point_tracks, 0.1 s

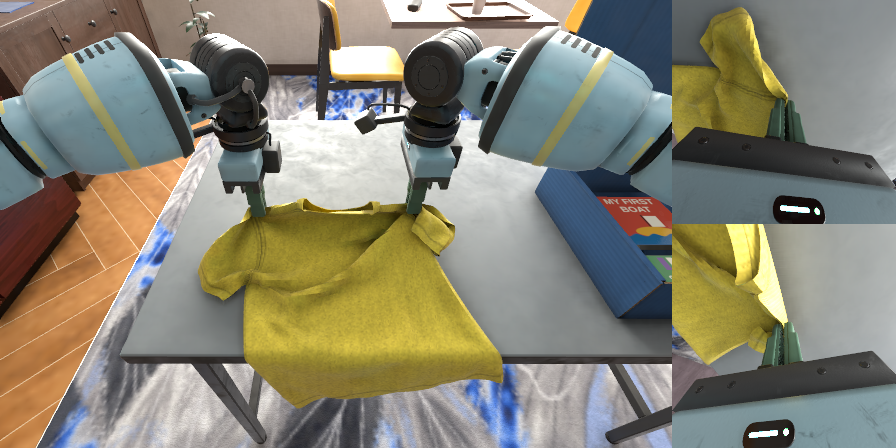R 123 -33 521, 0 70 71, -1 -71 70, 4. L -124 -28 526, -1 70 71, 0 -71 70, 3. Base. Head 0 46. Camera 426, 0 -70 -72
0: (427.3, 135.2, 0.436)
1: (413.8, 207.5, 0.513)
2: (411.2, 197.6, 0.530)
10: (243.4, 139.6, 0.440)
11: (258.9, 201.0, 0.534)
12: (256.6, 210.5, 0.518)
base: (0.000, 0.000, 0.000)
head: (-0.001, 0.799)

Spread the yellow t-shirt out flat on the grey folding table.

0: (428.5, 134.9, 0.433)
1: (414.9, 207.9, 0.510)
2: (412.1, 197.1, 0.528)
10: (243.1, 139.6, 0.438)
11: (258.8, 200.6, 0.532)
12: (256.2, 211.3, 0.514)
base: (0.012, 0.000, 0.000)
head: (-0.001, 0.798)
